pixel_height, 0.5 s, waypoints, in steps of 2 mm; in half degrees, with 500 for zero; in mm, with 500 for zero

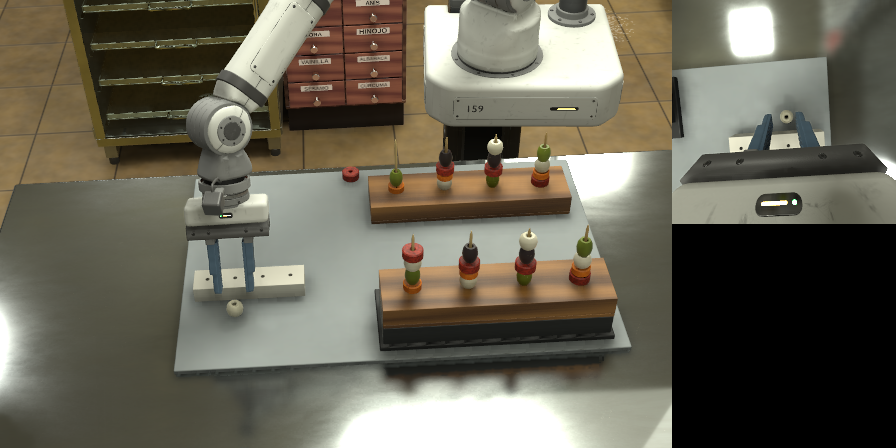R -180 965 997, 2 93 -37, -100 0 -5, 33. Camera 1930, -3 65 76, 100 4 0

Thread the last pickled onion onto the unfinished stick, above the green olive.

R234303463500501500500
